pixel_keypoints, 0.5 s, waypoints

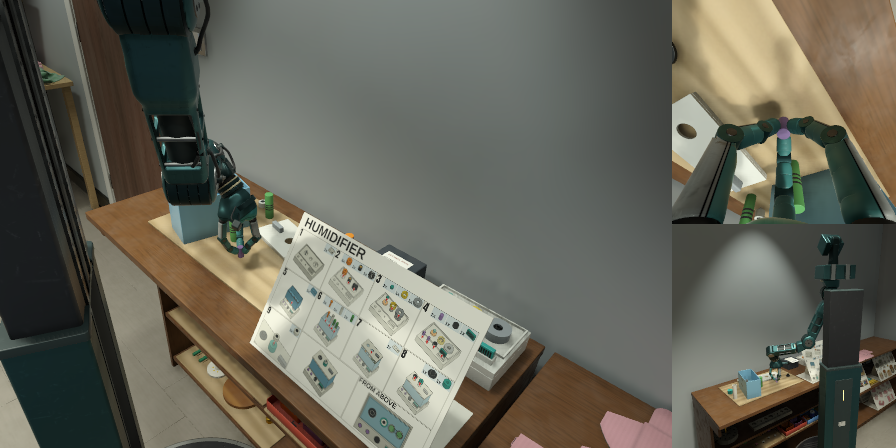R -240 58 1202, -5 85 53, -93 -23 28, 10, tips 0 -14 152, 11 6 152, -12 7 152. Base. Camera 752, 5 -85 -52

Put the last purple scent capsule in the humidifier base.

R484452468486519470479515470t500514493i482489488m518490489 B500500500
